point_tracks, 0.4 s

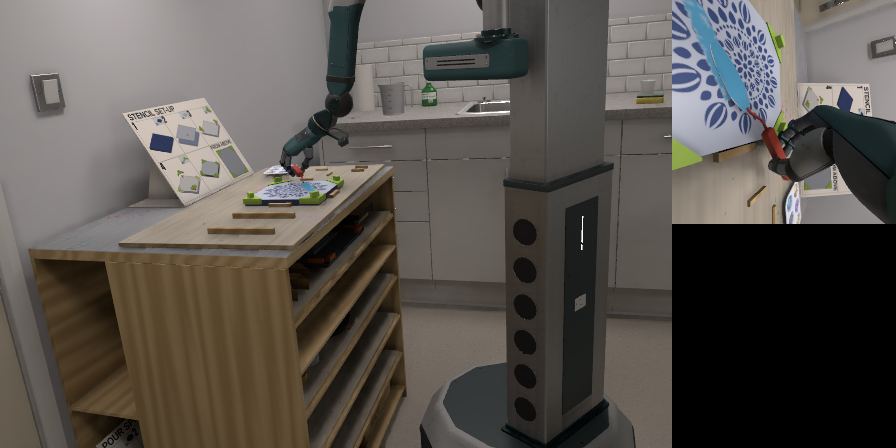R -112 -156 1708, -8 66 74, -95 17 -25, 13, tips 15 33 124, 24 61 125, 7 60 125. Base. Camera 1227, -9 -96 -28
0: (297.4, 136.6, 1.619)
1: (301.7, 168.0, 1.712)
2: (290.7, 169.7, 1.704)
3: (0.015, 0.033, 0.124)
4: (0.024, 0.061, 0.125)
5: (0.007, 0.060, 0.125)
base: (0.000, 0.000, 0.000)

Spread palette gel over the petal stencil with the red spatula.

0: (294.5, 138.7, 1.588)
1: (295.5, 171.1, 1.679)
2: (288.7, 172.2, 1.673)
3: (0.017, 0.052, 0.118)
4: (0.023, 0.054, 0.123)
5: (0.006, 0.047, 0.119)
